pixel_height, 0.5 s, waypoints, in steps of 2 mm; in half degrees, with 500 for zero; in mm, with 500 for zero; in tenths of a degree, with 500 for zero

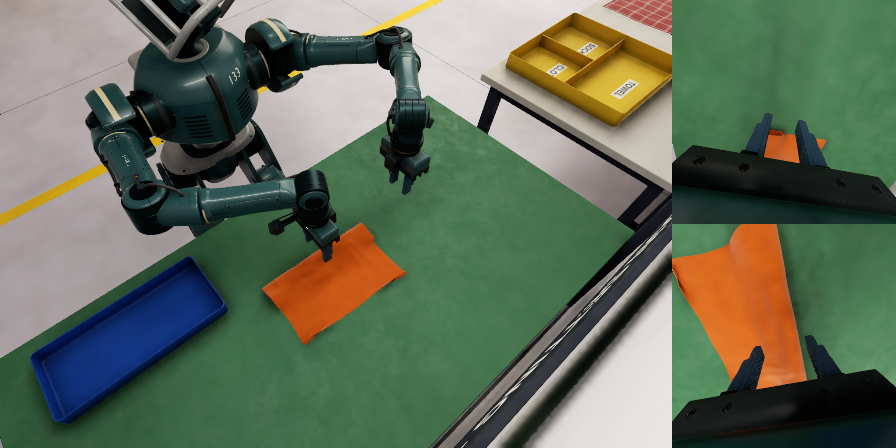R -59 815 498, 0 100 0, -61 0 80, 58. L 137 758 637, 1 100 0, 60 0 -80, 34. Base. Camera 1755, -2 82 57, 100 2 0

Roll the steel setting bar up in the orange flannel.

R319259439 L399183498 B500500500
